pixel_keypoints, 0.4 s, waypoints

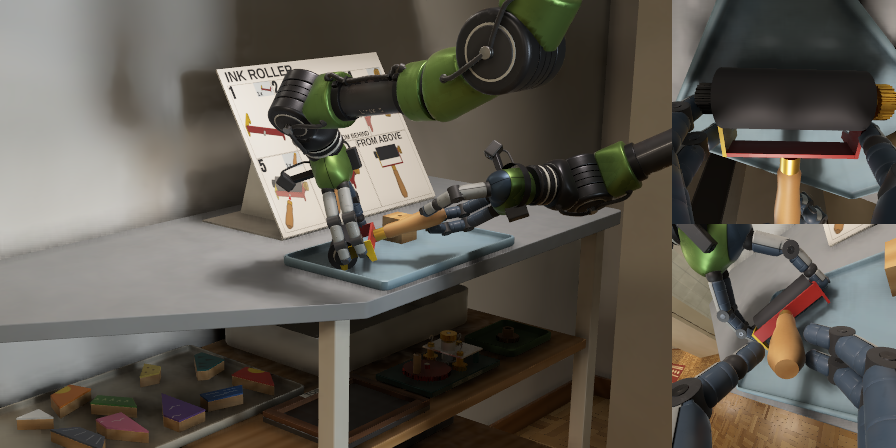R 145 -13 1657, -94 31 15, 25 33 91, 31, tips 0 -24 145, 12 24 147, -12 24 146. L 31 21 1669, 32 92 22, 13 -27 95, 109, tips 0 67 146, 12 -66 147, -12 -52 147. Base. Camera 473, 1 -97 -25

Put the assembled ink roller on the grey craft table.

R674448501600503501595473501t500499500i500500500m500500500 L494406500524503496515535504t500475504i500518503m500522500 B500500500
